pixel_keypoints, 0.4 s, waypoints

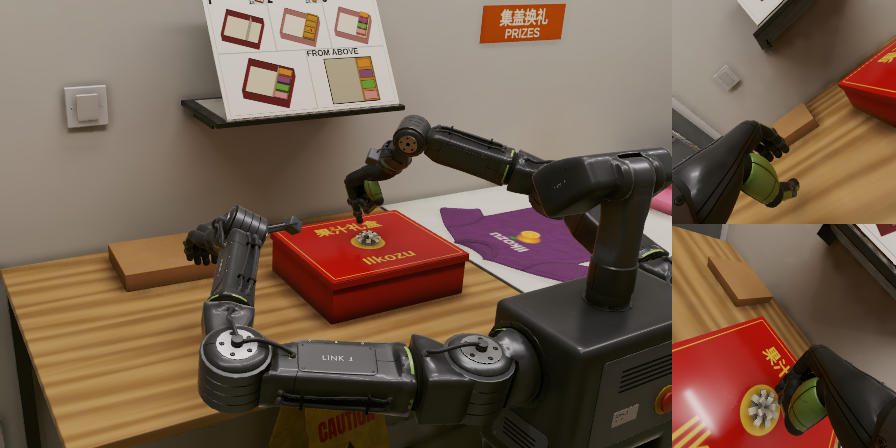R 52 -13 1622, -3 93 37, -77 -25 58, 0, tips 21 44 80, 17 48 124, 6 44 74, -10 40 66, -22 38 60. L -219 82 1424, -21 73 65, 43 66 -62, 40, tips 15 -20 124, 21 -74 125, 4 -75 125, -12 -75 121, -28 -77 109. Base. Camera 731, 4 -93 -37

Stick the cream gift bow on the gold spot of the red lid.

R522416506523498506517495506t500500501i500500500m500500500r500500500l500500500 L388494500388584499376547501t500500500i500500500m500500500r500500500l500501500
